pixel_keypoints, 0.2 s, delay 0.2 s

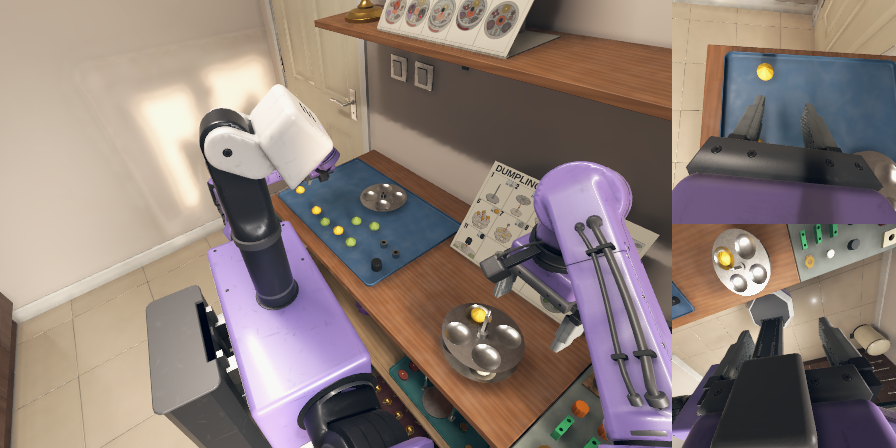R 285 130 517, 10 75 66, 43 56 -70, 94. L -76 -176 1355, -20 23 95, 90 -34 28, 52. Base. Camera 863, -10 -75 -66

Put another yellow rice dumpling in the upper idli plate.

R717547500 L468415557470423553454432550 B500500500
